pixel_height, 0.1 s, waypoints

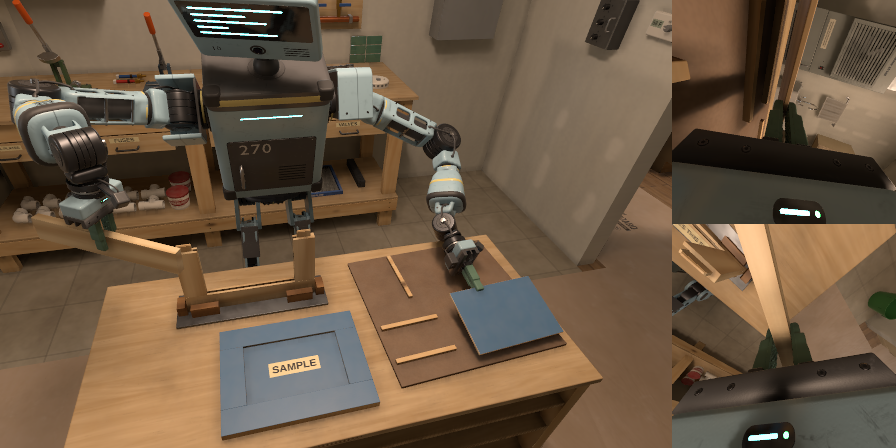R -461 565 636, -5 100 -5, -26 -6 -96, 19. L 406 791 739, 27 24 -93, 7 -97 -23, 6. Base. Camera 869, 2 62 78, 100 -3 0

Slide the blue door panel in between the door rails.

R106239305500500499482 L480277116500501499494 B500500500
